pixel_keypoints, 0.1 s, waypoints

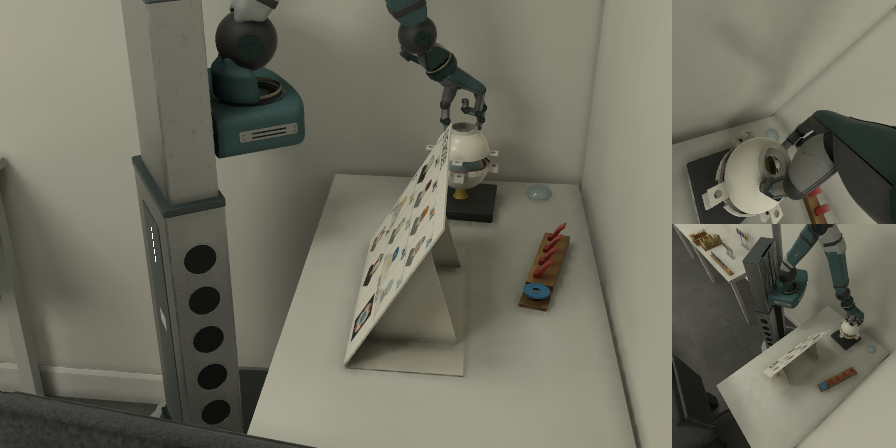R 268 -206 1864, 2 90 44, 96 -14 24, 35, tips 17 12 124, 14 79 125, 6 45 63. Base. Camera 887, -2 -88 -47

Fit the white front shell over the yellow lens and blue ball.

R628283504617366506635363504t501514499i502486498m500500500 B500500500
